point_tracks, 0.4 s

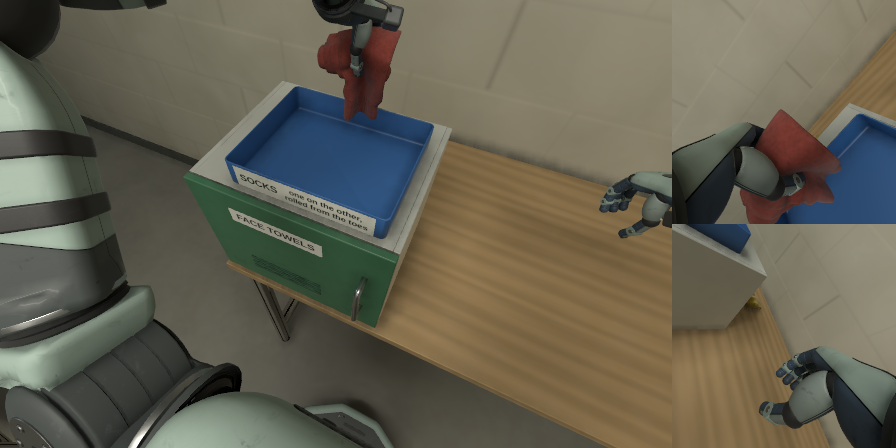R 439 -8 495, 0 59 81, 0 -81 59, 36, tips 13 15 104, 18 63 106, 3 63 105, -11 64 102. L 43 -254 501, 4 51 86, -43 79 -44, 25, tips 13 -21 104, 18 -59 105, 3 -59 105, -11 -54 103. Base. Head 26 54. Camera 763, 0 -58 -82
0: (685.4, 160.3, 0.398)
1: (626.2, 232.4, 0.479)
2: (607.7, 203.9, 0.511)
3: (0.013, 0.015, 0.104)
4: (0.018, 0.063, 0.106)
5: (0.003, 0.063, 0.105)
6: (-0.011, 0.064, 0.102)
10: (365.3, -28.4, 0.397)
11: (356.6, 70.3, 0.491)
12: (367.8, 54.1, 0.511)
13: (0.013, -0.021, 0.104)
14: (0.018, -0.059, 0.105)
15: (0.003, -0.059, 0.105)
16: (-0.011, -0.054, 0.103)
base: (0.000, 0.000, 0.000)
head: (0.450, 0.951)

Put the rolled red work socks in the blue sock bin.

0: (687.5, 161.2, 0.397)
1: (627.7, 233.2, 0.478)
2: (609.1, 204.4, 0.511)
4: (0.018, 0.063, 0.105)
6: (-0.010, 0.064, 0.102)
10: (367.5, -28.6, 0.396)
11: (358.2, 70.2, 0.490)
12: (369.2, 54.3, 0.509)
13: (0.012, -0.021, 0.104)
14: (0.018, -0.058, 0.105)
15: (0.003, -0.058, 0.105)
16: (-0.011, -0.053, 0.102)
base: (-0.011, 0.034, 0.010)
head: (0.449, 0.950)
